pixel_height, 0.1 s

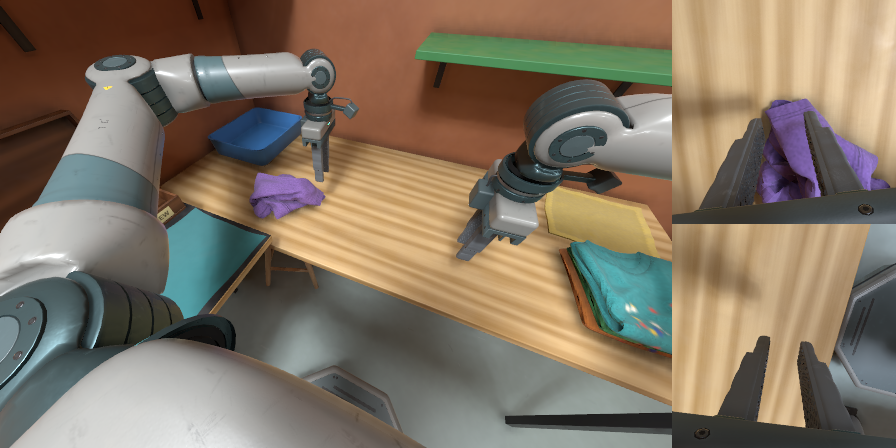R 261 371 262, 3 100 8, -35 9 -93, 28. L -42 406 558, 0 100 0, -28 0 -96, 40. Base. Head 26 49. Camera 519, 0 75 66, 100 0 0

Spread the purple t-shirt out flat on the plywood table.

R464246147 L321171111501521500500 B500500500
